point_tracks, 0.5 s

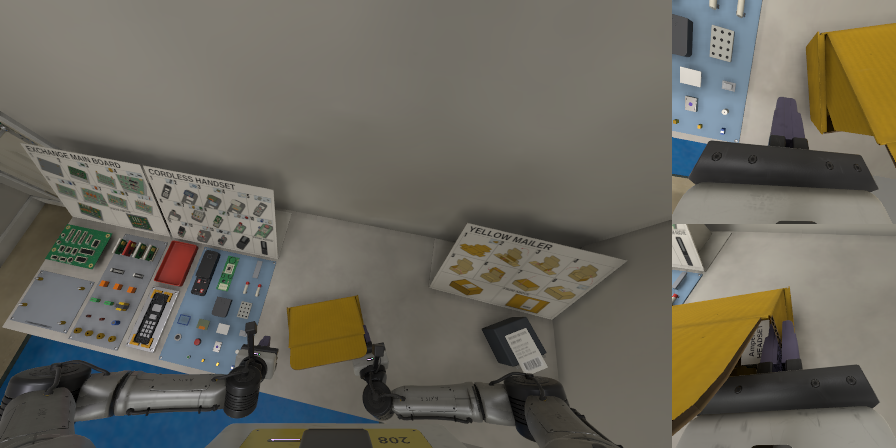R 80 321 743, -16 -66 74, 98 -18 5, 2. L -201 344 716, 1 -10 99, 99 13 0, 0. Base. Head 0 69. Camera 921, 0 -36 -93
0: (372.8, 375.6, 0.654)
1: (358.2, 331.7, 0.742)
2: (365.4, 330.2, 0.744)
10: (250.0, 372.4, 0.597)
11: (268.2, 343.7, 0.716)
12: (261.3, 342.8, 0.716)
base: (0.000, 0.000, 0.000)
head: (0.001, 1.199)

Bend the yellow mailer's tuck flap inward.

0: (372.6, 375.4, 0.655)
1: (358.3, 331.6, 0.743)
2: (365.0, 330.1, 0.744)
10: (254.2, 329.2, 0.628)
11: (271.7, 323.2, 0.744)
12: (265.3, 321.4, 0.746)
head: (0.003, 1.197)
